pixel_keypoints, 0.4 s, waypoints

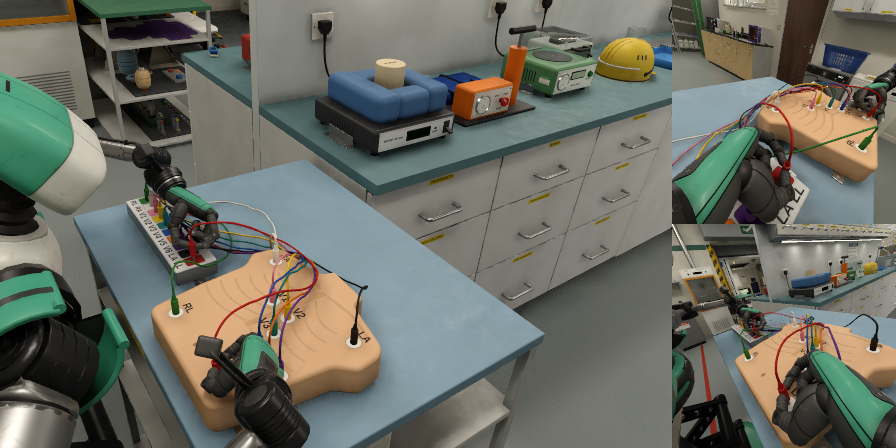R -173 207 788, -70 35 62, 38 -56 74, 1, tips 18 35 107, 18 57 108, 7 45 62, -10 43 56, -22 42 51. L -275 54 1062, -3 97 -26, -100 -3 -2, 1, tips 17 -36 106, 20 -57 109, 7 -46 62, -10 -44 56, -22 -42 51. Base. Camera 1523, 5 -84 -53

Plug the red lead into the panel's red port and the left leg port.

R430688499377724501383712497t500513492i502489494m500500501r500500500l500500500 L363453500354541501361541501t502487493i501513492m500501501r500501500l501500500 B500500500
